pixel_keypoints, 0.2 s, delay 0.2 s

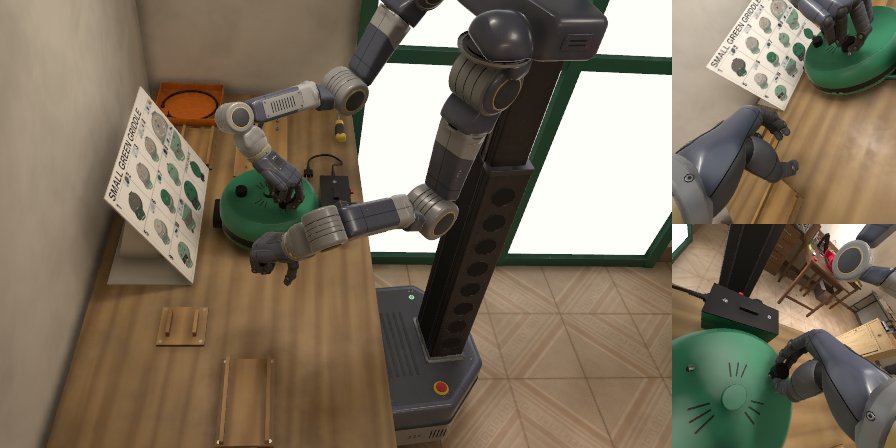R -122 -56 1421, -8 72 69, 94 28 -19, 20, tips 15 29 124, 24 64 125, 6 63 125, -10 43 56, -22 41 51. L -121 100 1226, -8 72 69, 82 44 -36, 41, tips 15 -19 125, 24 -74 125, 6 -75 125, -10 -40 66, -21 -39 59. Base. Camera 1092, 8 -72 -69

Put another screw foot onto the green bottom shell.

R449405503443462502452467504t502512497i499492498m500495498r500500500l500500500 L441509500453583499427560501t500500500i500500500m500500501r500500500l500500500 B500500500
